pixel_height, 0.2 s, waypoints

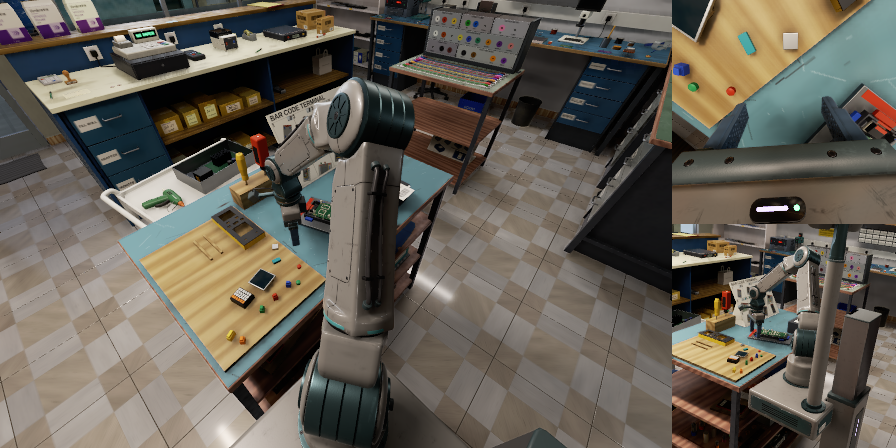R -127 613 590, 1 100 1, -25 -1 97, 83. Base. Camera 704, 0 70 71, 100 0 0

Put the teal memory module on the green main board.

R271246078499467500500 B500500501
